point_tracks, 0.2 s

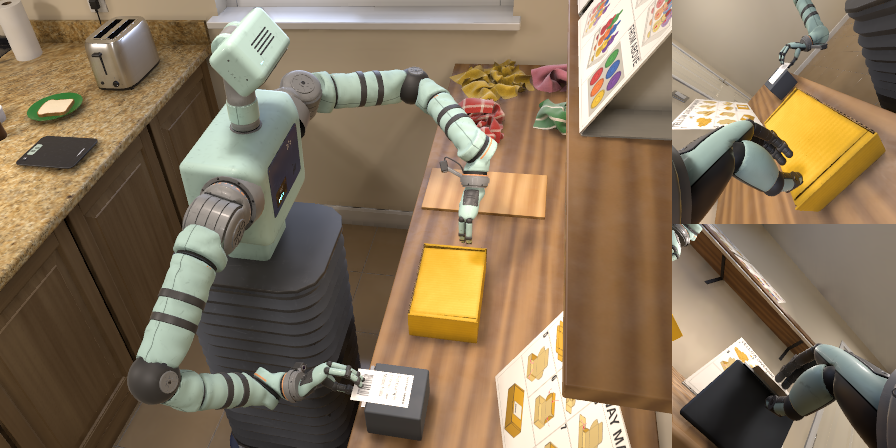R 42 322 1314, 95 30 -5, 19 -70 -68, 20, tips 13 23 104, 18 55 105, 4 56 105. L 306 24 1543, 11 77 63, 24 -64 73, 20, tips 13 -23 105, 18 -56 105, 3 -56 105. Base. Camera 1162, -11 -76 -64
0: (299.0, 365.3, 1.320)
1: (353.8, 389.4, 1.328)
2: (358.0, 378.6, 1.300)
3: (0.013, 0.023, 0.104)
4: (0.018, 0.055, 0.105)
5: (0.004, 0.056, 0.105)
10: (466.0, 192.8, 1.467)
11: (466.1, 227.9, 1.558)
12: (464.4, 239.0, 1.529)
13: (0.013, -0.023, 0.105)
14: (0.018, -0.056, 0.105)
15: (0.003, -0.056, 0.105)
base: (0.000, 0.000, 0.000)

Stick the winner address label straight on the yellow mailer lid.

0: (301.7, 365.6, 1.318)
1: (356.4, 389.9, 1.326)
2: (360.8, 379.1, 1.298)
4: (0.018, 0.056, 0.105)
5: (0.004, 0.055, 0.105)
10: (465.8, 192.8, 1.467)
11: (466.0, 227.8, 1.558)
12: (464.3, 239.1, 1.528)
13: (0.012, -0.023, 0.105)
15: (0.004, -0.056, 0.106)
